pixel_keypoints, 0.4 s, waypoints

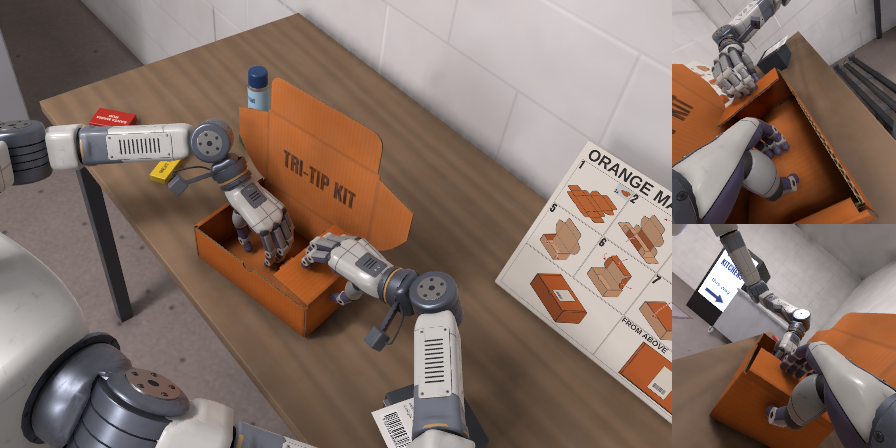R -22 90 1133, -49 26 83, -59 -80 -10, 58, tips 15 10 124, 21 83 125, 4 83 125, -12 83 121, -28 85 109. L -140 52 1249, 0 74 67, -78 -42 46, 37, tips 15 -21 124, 21 -73 126, 4 -73 125, -12 -74 121, -28 -75 109. Base. Camera 1798, 7 -68 -73

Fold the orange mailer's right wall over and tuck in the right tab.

R521543521500611507475565519t500508500i500493500m500497500r500491500l500491500 L417471506410534506435557504t500502501i500500500m500500500l500500500 B500500500
